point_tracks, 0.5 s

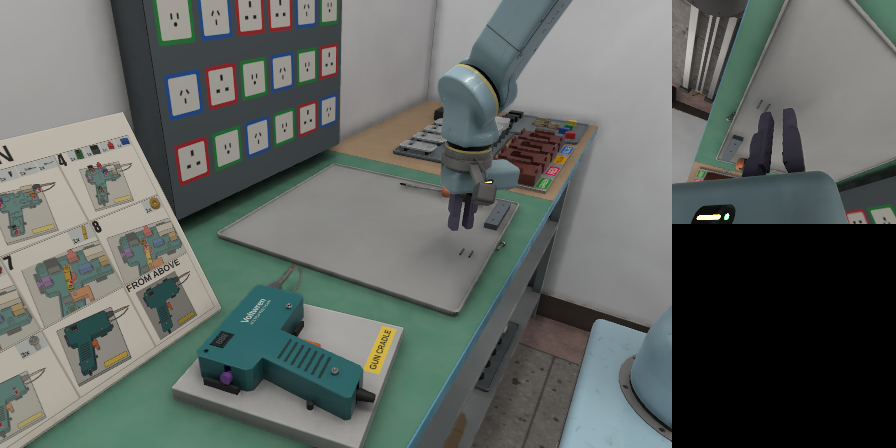R 182 -4 722, -1 89 46, -97 10 -22, 12. Base. Camera 414, 1 -89 -46
0: (467.6, 142.9, 0.666)
1: (466.0, 219.0, 0.725)
2: (446.6, 221.1, 0.718)
base: (0.000, 0.000, 0.000)

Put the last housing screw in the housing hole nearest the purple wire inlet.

0: (515.7, 146.6, 0.734)
1: (506.5, 213.7, 0.800)
2: (497.9, 220.1, 0.779)
